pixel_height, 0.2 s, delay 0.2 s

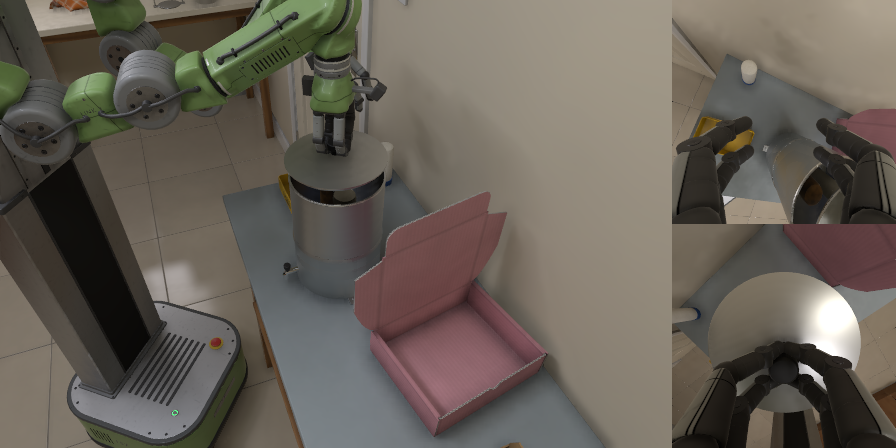R -5 535 778, 2 100 0, -26 0 -97, 0, tips 20 -6 144, 18 6 145, -18 5 145, -18 -6 145. L 27 551 985, 42 91 -3, 61 -30 -73, 71, tips 18 43 147, 18 -43 147, -18 -43 147, -18 44 146. Base. Camera 881, -1 68 73, 100 1 0

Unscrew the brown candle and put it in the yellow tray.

R319170357498518485500t499522487i500467477m500467478r500535476 L343120329507529512500t500500500i500500500m500500500r500500500 B500500500
